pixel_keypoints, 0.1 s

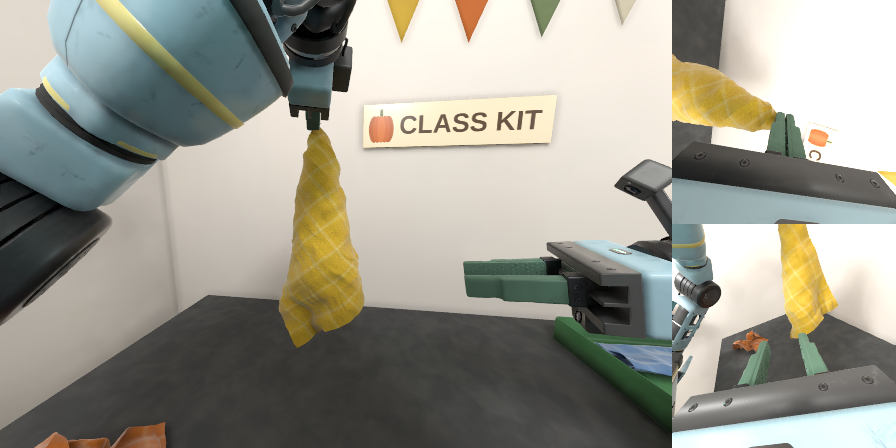R 154 58 245, -87 10 48, 47 -13 87, 40. L -36 -165 358, -9 23 97, 5 -97 23, 1. Base. Head 9 9. Camera 375, 0 -99 -15

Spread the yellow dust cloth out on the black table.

R804577515641592504636564505 L467227485476336490475349493 B500500500
